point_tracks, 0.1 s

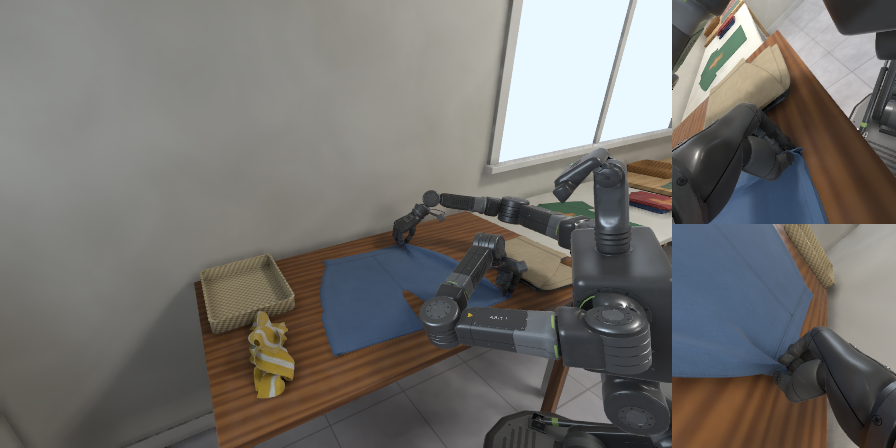R 278 85 1432, -8 84 54, -92 15 -37, 0, tips 18 40 121, 21 54 126, 4 45 125, -12 47 121, -28 49 109. L 555 220 1108, 5 91 42, -89 23 -39, 0, tips 13 -33 123, 21 -46 124, 3 -47 125, -12 -47 121, -27 -49 110. Base. Camera 701, -5 -91 -41
0: (406.8, 219.0, 1.368)
1: (403.3, 242.8, 1.436)
2: (399.2, 243.6, 1.429)
3: (0.018, 0.040, 0.121)
4: (0.021, 0.054, 0.126)
5: (0.004, 0.045, 0.125)
6: (-0.012, 0.047, 0.121)
7: (-0.028, 0.049, 0.109)
10: (512.5, 259.0, 1.058)
11: (504.1, 292.0, 1.104)
12: (508.4, 290.1, 1.112)
13: (0.013, -0.033, 0.123)
14: (0.021, -0.046, 0.124)
15: (0.003, -0.047, 0.125)
16: (-0.012, -0.047, 0.121)
17: (-0.027, -0.049, 0.110)
base: (0.000, 0.000, 0.000)

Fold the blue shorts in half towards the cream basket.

0: (406.6, 220.2, 1.371)
1: (403.4, 243.9, 1.439)
2: (399.3, 244.7, 1.432)
3: (0.021, 0.073, 0.102)
4: (0.019, 0.027, 0.113)
5: (0.005, 0.036, 0.118)
10: (512.2, 259.5, 1.059)
11: (503.9, 292.5, 1.105)
12: (508.2, 290.6, 1.112)
13: (0.021, -0.074, 0.101)
14: (0.018, -0.024, 0.112)
15: (0.005, -0.035, 0.118)
16: (-0.012, -0.047, 0.122)
